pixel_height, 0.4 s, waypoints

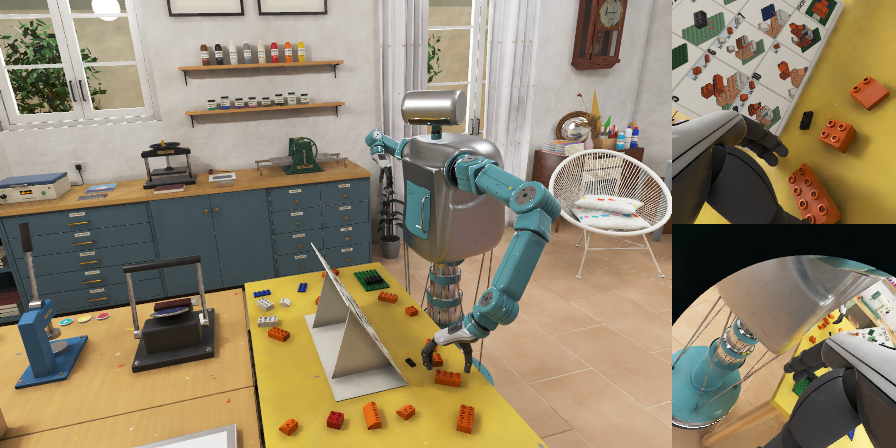R 207 465 1902, -1 100 0, 26 0 -97, 96, tips 15 -12 123, 21 106 124, 4 106 125. L 254 705 893, 0 100 1, 95 0 -30, 76, tips 15 -1 124, 21 -92 125, 4 -92 125. Base. Camera 756, -2 33 95, 100 5 0

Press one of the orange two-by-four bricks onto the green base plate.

R384182291t500500500i500500500 L453375052500448500500t500500500i500500500m500500499
